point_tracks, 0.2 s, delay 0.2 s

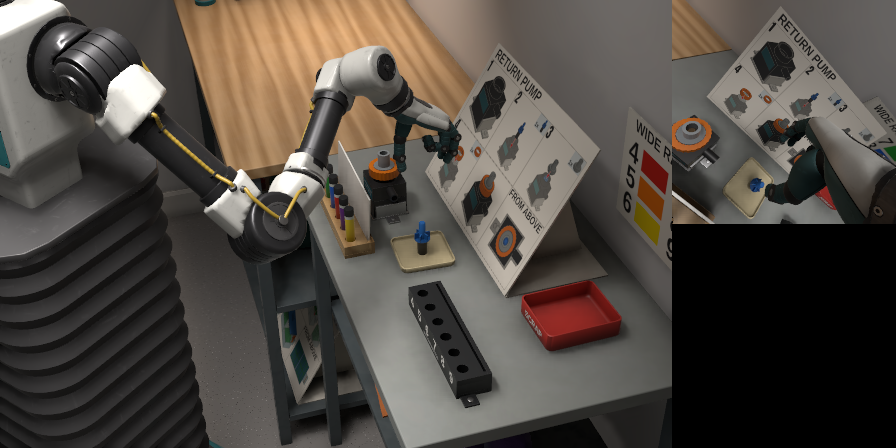R 153 -113 1738, 5 85 53, 92 -25 31, 67, tips 15 6 124, 24 88 125, 6 89 125, -10 40 66, -21 39 59. Base. Camera 1098, -6 -82 -58
0: (422.4, 95.7, 1.674)
1: (399.9, 164.1, 1.724)
2: (444.3, 152.8, 1.752)
3: (0.015, 0.006, 0.124)
4: (0.024, 0.088, 0.125)
5: (0.006, 0.089, 0.125)
6: (-0.010, 0.040, 0.066)
7: (-0.021, 0.039, 0.059)
base: (0.000, 0.000, 0.000)

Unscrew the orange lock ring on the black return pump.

0: (414.4, 88.0, 1.707)
1: (386.7, 146.8, 1.780)
2: (436.2, 150.3, 1.769)
3: (0.015, 0.005, 0.124)
5: (0.006, 0.088, 0.125)
